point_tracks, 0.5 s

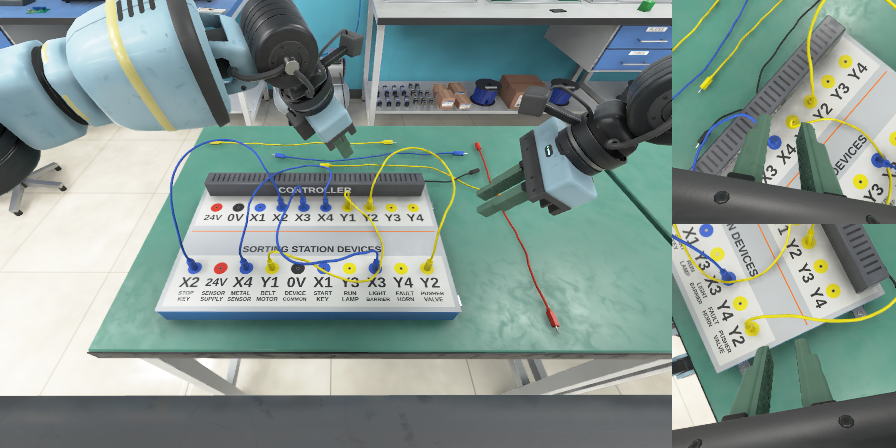R 231 -35 434, -42 40 82, 24 -82 52, 21. L 9 -139 495, 34 28 90, 49 76 -42, 25. Base. Head 0 51. Camera 1359, 0 -63 -78
0: (573.7, 152.8, 0.336)
1: (487.1, 210.6, 0.423)
2: (486.1, 189.5, 0.445)
10: (311.7, 96.2, 0.387)
11: (346.5, 151.7, 0.486)
12: (333.7, 135.1, 0.504)
base: (0.000, 0.000, 0.000)
head: (-0.001, 0.891)

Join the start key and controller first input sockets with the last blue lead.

0: (576.1, 69.9, 0.315)
1: (508.3, 157.9, 0.408)
2: (502.9, 137.4, 0.429)
10: (299.8, 38.9, 0.358)
11: (317.8, 120.8, 0.459)
12: (311.6, 101.3, 0.477)
